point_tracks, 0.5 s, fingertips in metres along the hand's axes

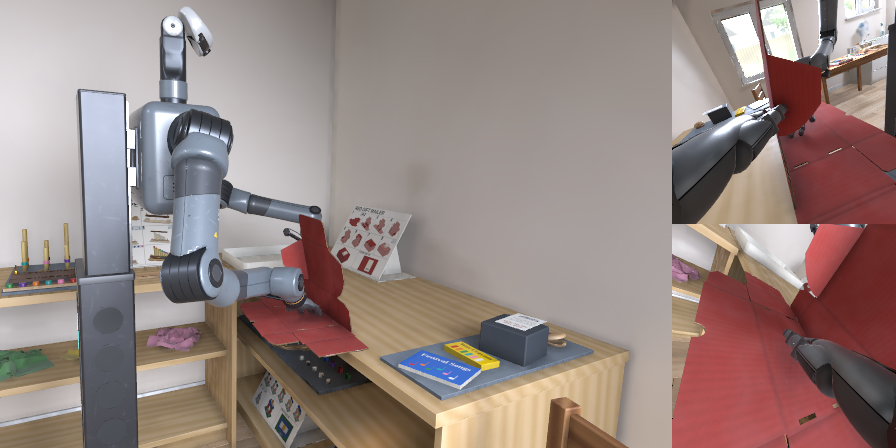R -110 307 1279, 0 97 24, 26 -23 94, 27, tips 59 103 74, 33 141 98, 6 153 101, -22 142 99. L -106 185 1514, -24 94 -23, -46 10 88, 30, tips 62 -102 74, 33 -143 96, 6 -153 101, -22 -141 101. Base. Camera 1216, 3 -99 -13
0: (295.3, 291.9, 1.250)
1: (293.2, 335.3, 1.257)
2: (298.9, 327.7, 1.301)
3 thumb: (0.059, 0.103, 0.074)
4 index: (0.033, 0.141, 0.098)
5 middle: (0.006, 0.153, 0.101)
6 ring: (-0.022, 0.142, 0.099)
10: (312.5, 244.2, 1.541)
11: (300.5, 278.2, 1.535)
12: (306.4, 278.4, 1.492)
13 thumb: (0.062, -0.102, 0.074)
14 index: (0.033, -0.143, 0.096)
15 middle: (0.006, -0.153, 0.101)
16 ring: (-0.022, -0.141, 0.101)
base: (0.000, 0.000, 0.000)

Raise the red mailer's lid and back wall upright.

0: (295.8, 293.7, 1.252)
1: (293.0, 337.3, 1.255)
2: (298.3, 330.6, 1.298)
3 thumb: (0.058, 0.103, 0.074)
4 index: (0.033, 0.145, 0.094)
5 middle: (0.006, 0.146, 0.108)
6 ring: (-0.022, 0.142, 0.100)
10: (305.2, 257.2, 1.527)
11: (287.6, 289.4, 1.514)
12: (292.8, 290.0, 1.471)
13 thumb: (0.057, -0.104, 0.074)
16 ring: (-0.022, -0.144, 0.097)
base: (0.000, 0.000, -0.001)
